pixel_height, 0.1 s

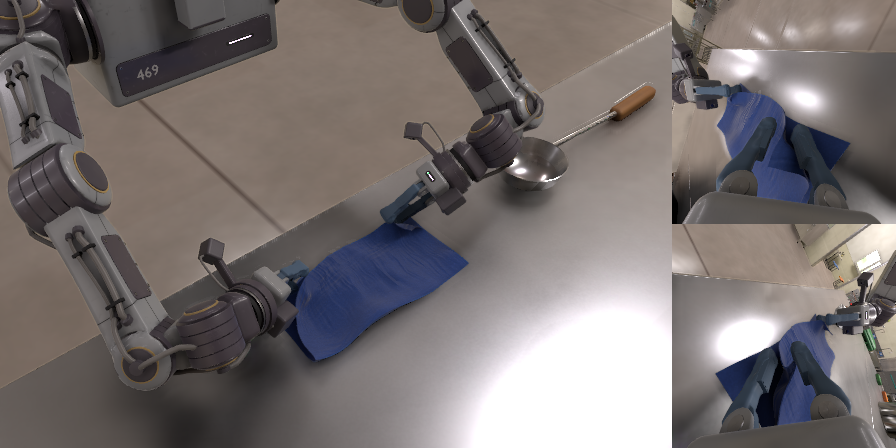R -63 622 551, 43 40 81, 49 -86 16, 16. L 82 620 673, -79 55 -28, 37 79 50, 18. Base. Camera 656, 0 69 73, 100 1 0

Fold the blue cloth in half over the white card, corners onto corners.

R292273041504522524520 L392212041522476502518 B500500500
